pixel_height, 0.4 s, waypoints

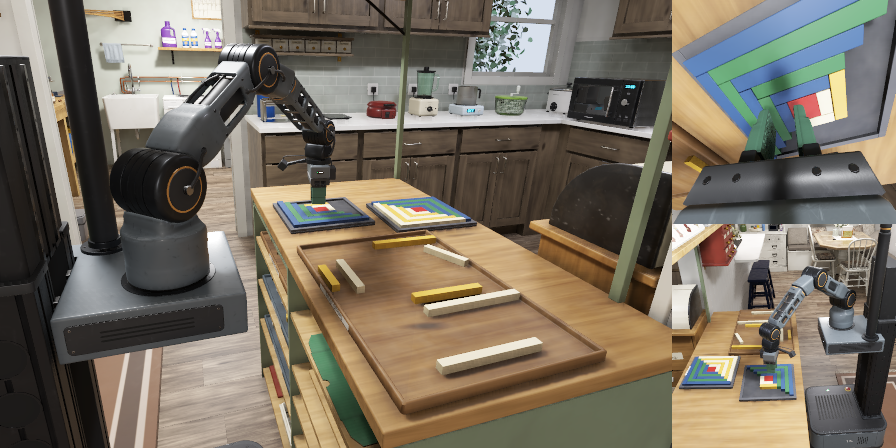R -45 368 1198, -1 100 0, -15 0 99, 26. Base. Camera 435, 1 35 94, 100 -2 0

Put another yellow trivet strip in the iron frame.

R320212069499550499500 B500500500
